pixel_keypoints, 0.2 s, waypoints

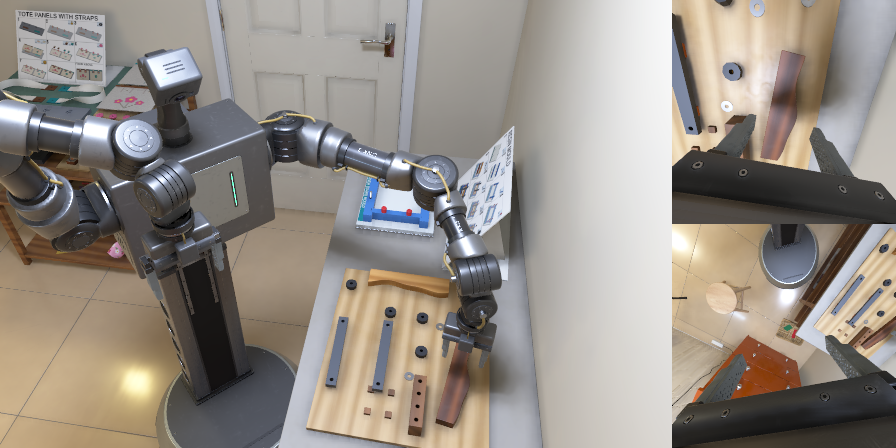R -269 97 1067, 1 74 67, 82 -40 42, 110. L 301 313 1378, 1 74 67, 94 23 -27, 76. Base. Camera 1282, -1 -74 -67

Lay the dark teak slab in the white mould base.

R340506500 L632657510643711511607695509 B500500500
